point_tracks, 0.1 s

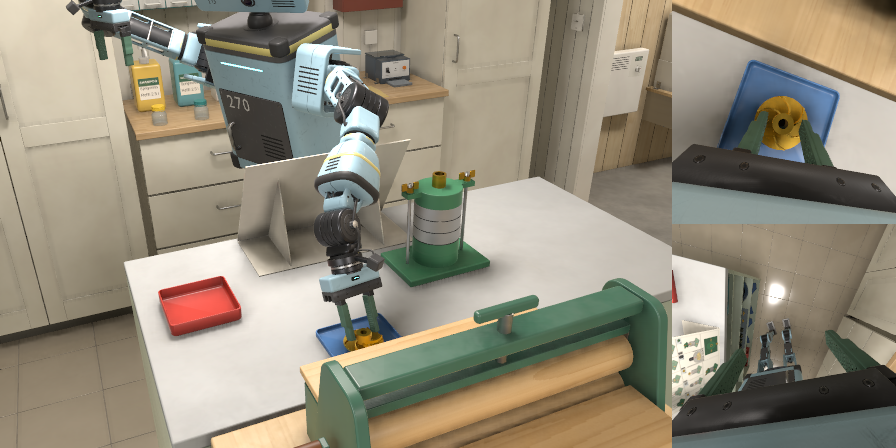R -570 -430 1663, 2 89 45, -76 -28 59, 110. L 52 209 1264, 24 97 6, -86 24 -46, 44. Base. Camera 794, -2 -89 -45
0: (106.6, 8.6, 1.610)
1: (129.1, 60.1, 1.625)
2: (101.2, 53.8, 1.702)
10: (346.9, 270.2, 1.257)
11: (347.3, 334.2, 1.249)
12: (374.7, 324.0, 1.279)
base: (0.000, 0.000, 0.000)

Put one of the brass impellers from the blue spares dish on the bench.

0: (106.7, 8.7, 1.610)
1: (129.3, 60.2, 1.625)
2: (101.3, 53.9, 1.702)
10: (347.5, 270.4, 1.258)
11: (347.9, 334.4, 1.250)
12: (375.3, 324.2, 1.280)
